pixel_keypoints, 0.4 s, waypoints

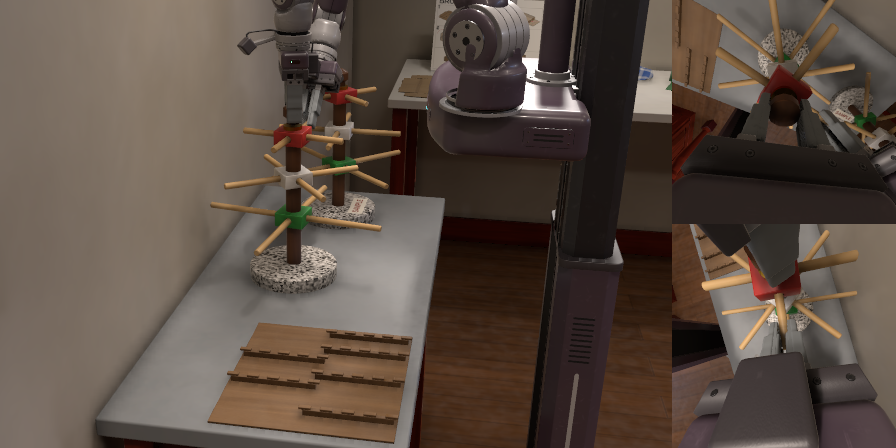R -58 -205 1726, -18 96 -20, -96 -12 27, 11. L -81 -210 1640, -1 92 38, -12 -38 92, 36. Base. Camera 763, 1 -93 -38

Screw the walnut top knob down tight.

R481262499475346500466345498 L456239499461327503453342495 B500500500
